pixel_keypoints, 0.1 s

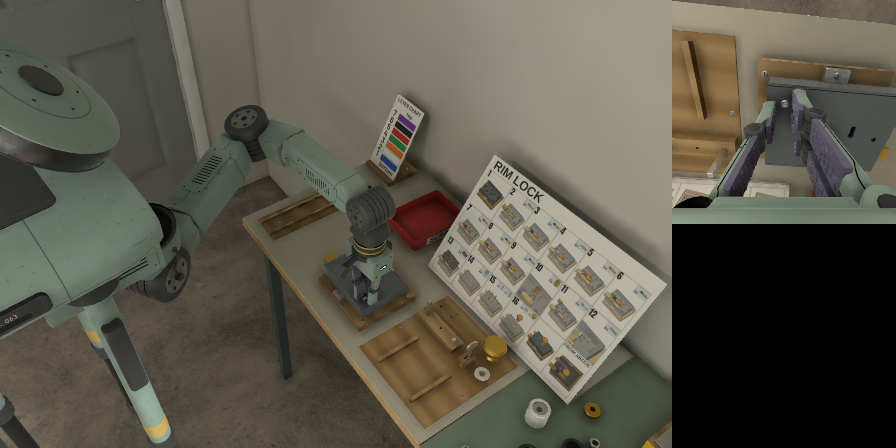R 67 144 1308, 2 70 71, -62 -56 56, 16. Base. Camera 1106, -1 -70 -72

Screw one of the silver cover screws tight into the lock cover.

R530543501537603505521596497 B500500500
